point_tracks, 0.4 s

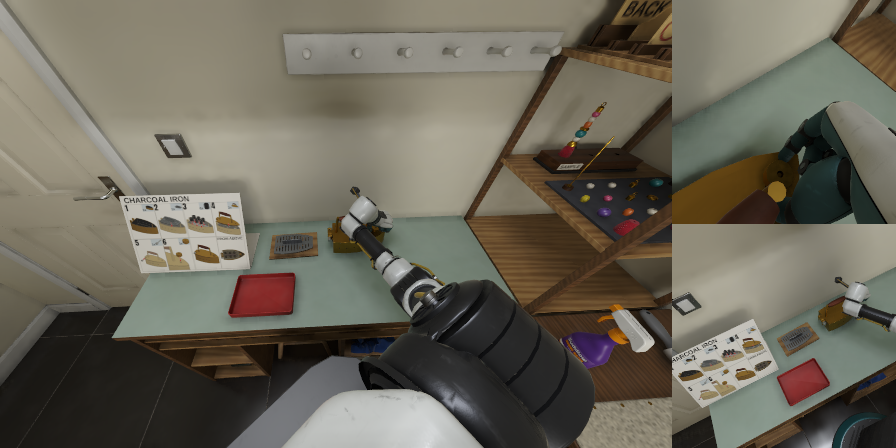R 164 16 922, -9 53 84, 92 -28 27, 19, tips 15 23 124, 15 70 125, 6 43 74, -10 40 66, -22 39 60. Base. Camera 761, 0 -70 -72
0: (382.6, 209.8, 0.820)
1: (370.7, 228.1, 0.916)
2: (378.9, 225.5, 0.927)
3: (0.015, 0.023, 0.124)
4: (0.015, 0.070, 0.125)
5: (0.006, 0.043, 0.074)
6: (-0.010, 0.040, 0.066)
7: (-0.022, 0.039, 0.060)
base: (0.000, 0.000, 0.000)

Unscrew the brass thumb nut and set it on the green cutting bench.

0: (382.7, 209.8, 0.820)
1: (372.7, 227.5, 0.919)
2: (377.0, 226.1, 0.924)
3: (0.015, 0.037, 0.121)
4: (0.016, 0.057, 0.122)
5: (0.006, 0.043, 0.073)
6: (-0.010, 0.040, 0.065)
7: (-0.021, 0.039, 0.059)
